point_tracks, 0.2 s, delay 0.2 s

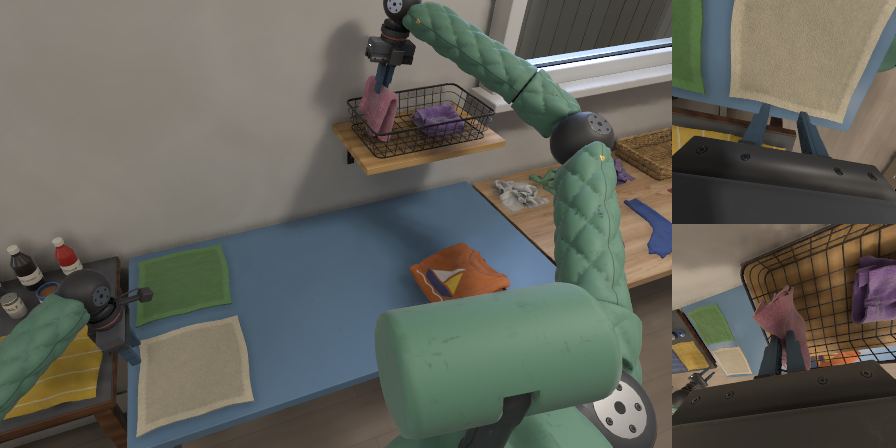R 118 -354 1140, -17 75 64, 95 -5 31, 8. L -447 281 971, 14 73 67, 34 60 -72, 39. Base. Camera 1714, -1 -77 -64
0: (391.9, 39.9, 1.064)
1: (375.3, 86.7, 1.136)
2: (385.3, 87.1, 1.145)
10: (106.9, 318.2, 0.891)
11: (133.4, 360.9, 0.950)
12: (133.3, 339.3, 0.993)
base: (0.000, 0.000, 0.000)

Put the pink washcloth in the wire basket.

0: (395.7, 52.0, 1.089)
1: (379.9, 97.3, 1.160)
2: (388.5, 97.8, 1.168)
10: (106.8, 318.3, 0.891)
11: (133.3, 360.9, 0.950)
12: (133.2, 339.4, 0.993)
